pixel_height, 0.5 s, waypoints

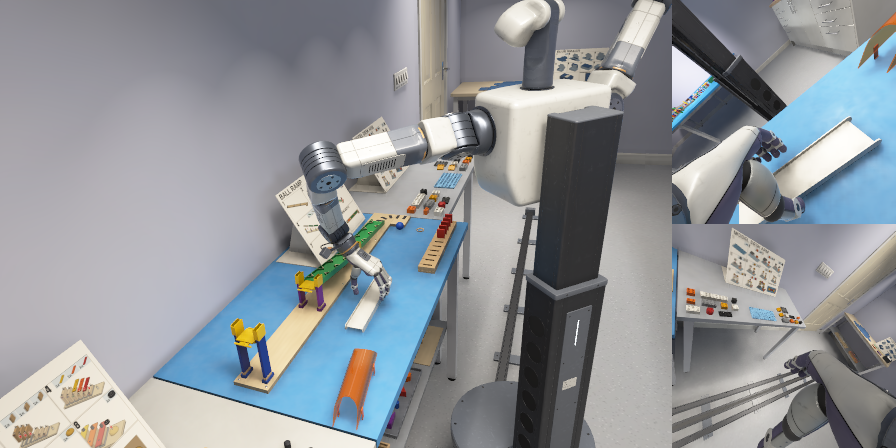R 810 509 1730, 0 100 0, -33 0 94, 96, tips 15 -12 123, 21 106 124, 4 106 125, -13 107 122, -28 104 102. L 25 798 1223, 0 100 0, -91 0 42, 68, tips 15 -6 124, 21 -88 125, 4 -88 126, -12 -89 122, -27 -87 110. Base. Camera 842, -4 42 91, 100 9 0

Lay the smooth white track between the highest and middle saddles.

R570131334 L369299019t500500500i500500500m500499500r500500500l499496499 B500500500
